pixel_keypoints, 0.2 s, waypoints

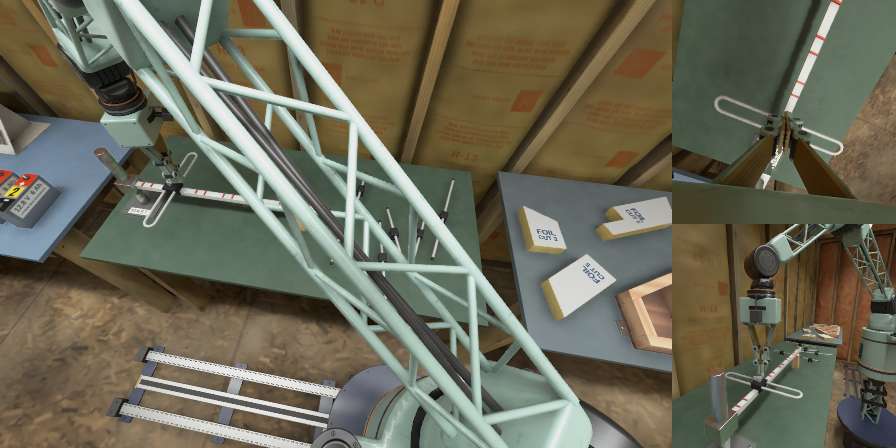R -481 -143 850, -1 55 84, 8 84 -54, 0. Base. Camera 799, 0 -55 -84

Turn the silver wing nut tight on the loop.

R309389484333431489332441482 B500500500
